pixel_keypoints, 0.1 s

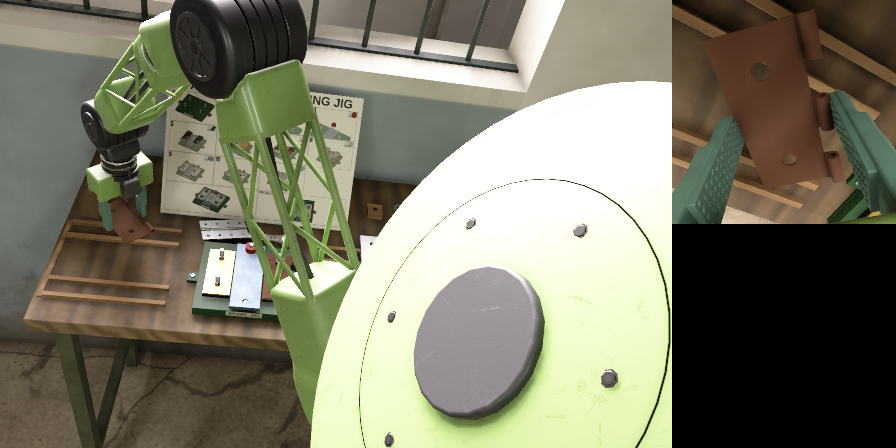R -425 -10 1272, -16 71 68, 72 -39 57, 62. Base. Camera 1003, 15 -72 -68

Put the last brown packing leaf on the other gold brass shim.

R300431496292514495315484496 B500500500
